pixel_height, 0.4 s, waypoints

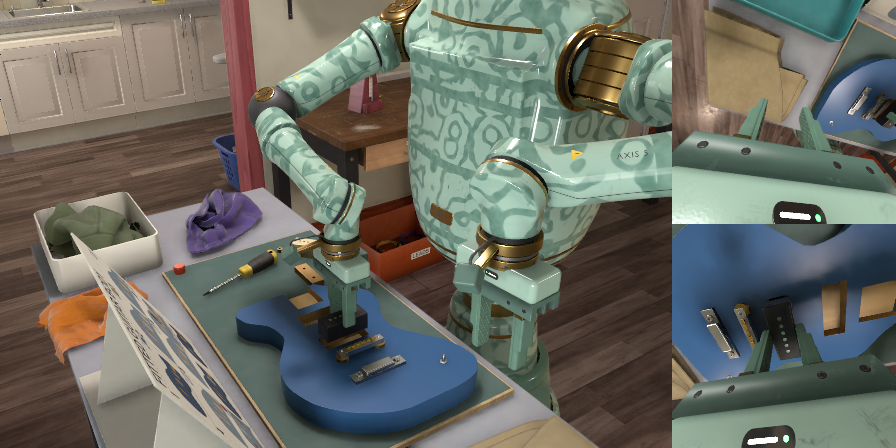R -10 631 928, 0 100 0, -51 0 86, 33. L 176 469 614, 0 100 0, -59 0 81, 46. Base. Camera 733, -1 44 90, 100 3 0

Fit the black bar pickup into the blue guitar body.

R342317093500500500467 L498345264 B500500500
